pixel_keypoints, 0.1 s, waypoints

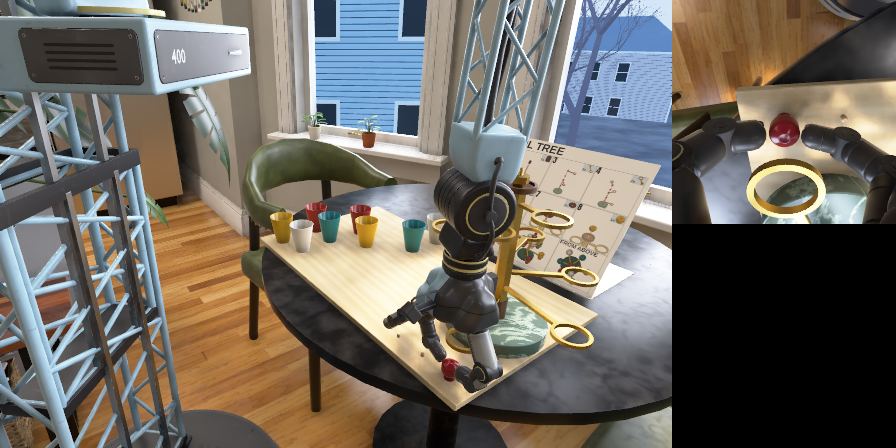R 178 223 672, 0 91 42, -46 -37 81, 30, tips 0 -28 158, 30 125 157, 0 25 160, -30 124 157. Base. Camera 513, -1 -91 -41

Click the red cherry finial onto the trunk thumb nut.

R620615502621724505604700495t500503500i500500500m500493500 B500499500
